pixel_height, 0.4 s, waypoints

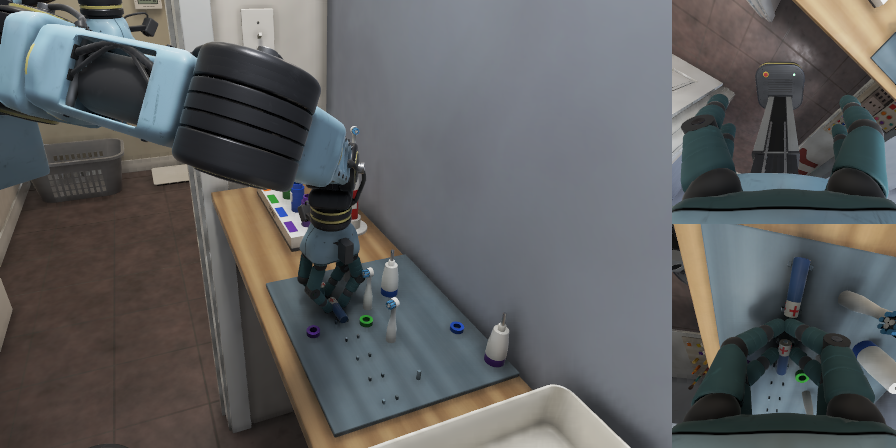R -2 468 618, -1 100 1, 86 0 52, 0, tips 19 -6 131, 19 7 131, -19 13 131, -19 -13 131. L -348 217 787, 0 100 0, 83 0 -56, 112, tips 19 66 131, 19 -66 131, -19 -66 131, -19 66 131. Base. Camera 494, 1 48 88, 100 -2 0

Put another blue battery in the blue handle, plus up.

R328268076500501501500t500502499i500496498m500494498r500506498 L119104278500500500500 B500500500
